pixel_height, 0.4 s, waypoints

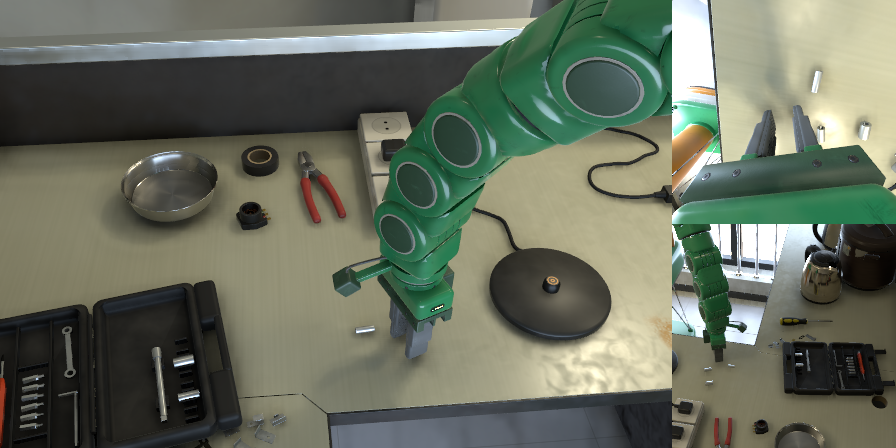R 97 739 587, 0 100 0, -45 0 89, 27. Camera 759, 0 68 74, 100 0 0

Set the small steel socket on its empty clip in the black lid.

R388313051500515500500
